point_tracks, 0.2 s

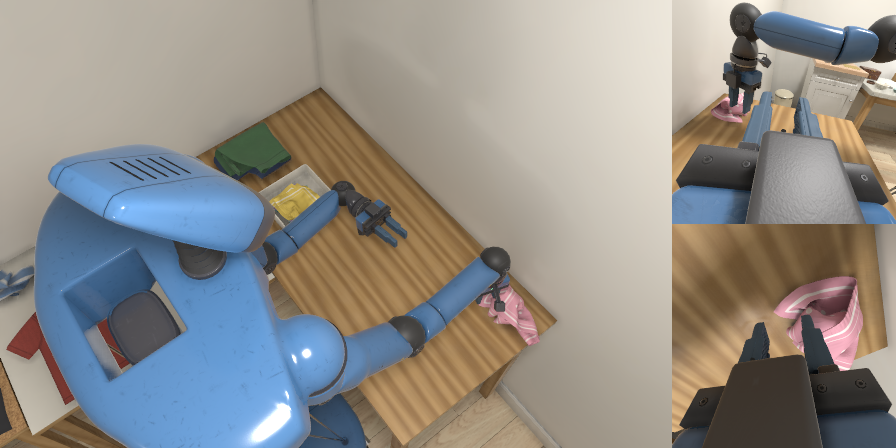R 430 206 1629, 12 50 86, 94 -32 6, 40. L 172 37 1563, 67 57 -47, -73 60 -32, 29. Base. Camera 2378, -5 -52 -85
0: (489.4, 277.2, 1.526)
1: (474.8, 297.9, 1.627)
2: (494.1, 291.1, 1.631)
10: (366.8, 212.1, 1.619)
11: (391.1, 241.9, 1.555)
12: (403.4, 231.2, 1.571)
base: (0.000, 0.000, 0.000)

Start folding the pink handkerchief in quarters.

0: (488.9, 278.6, 1.535)
1: (474.5, 299.3, 1.636)
2: (493.5, 292.2, 1.640)
10: (366.7, 212.1, 1.619)
11: (391.0, 241.9, 1.555)
12: (403.3, 231.2, 1.571)
